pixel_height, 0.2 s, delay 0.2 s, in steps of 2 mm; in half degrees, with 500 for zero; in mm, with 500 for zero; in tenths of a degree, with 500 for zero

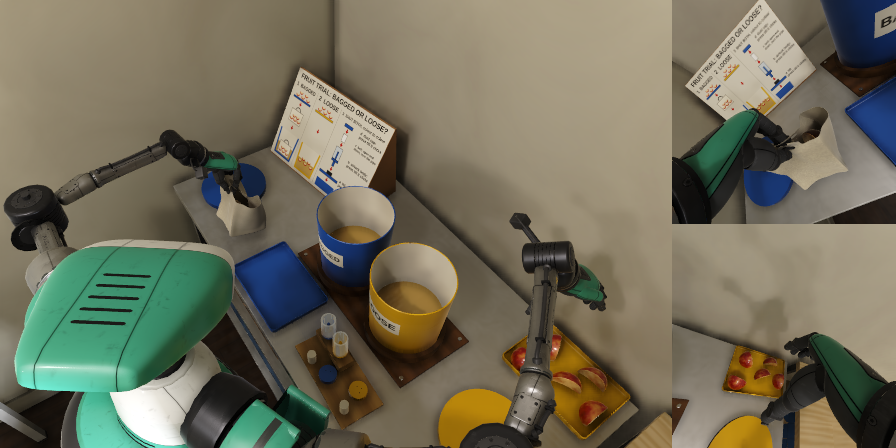R 425 815 507, -1 100 -2, 96 1 30, 96, tips 15 -12 123, 21 106 124, 4 106 125, -13 107 122, -28 104 102. L -293 961 960, 0 100 -1, -83 -1 -56, 0, tips 14 -43 124, 24 -51 125, 9 -52 126, -10 -43 56, -22 -41 51. Base. Camera 1898, 0 76 65, 100 0 0

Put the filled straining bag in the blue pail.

R557301541t500500500i500500500m500500500r500500500l500500500 L239165511500499501500t503479491i498510496m497511494r500500500l500500500 B500500500
